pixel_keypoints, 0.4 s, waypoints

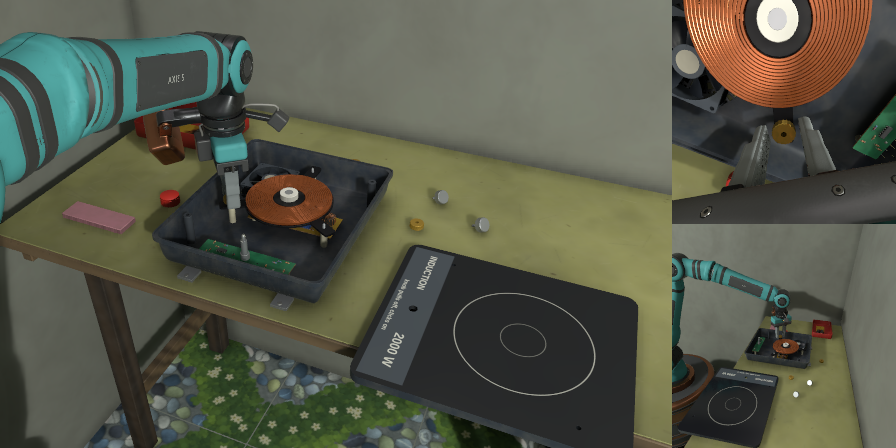R -171 -49 1044, -1 80 60, 31 57 -76, 31. Base. Camera 639, 1 -80 -59

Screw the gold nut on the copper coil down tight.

R388357500382448492407461509 B500500500
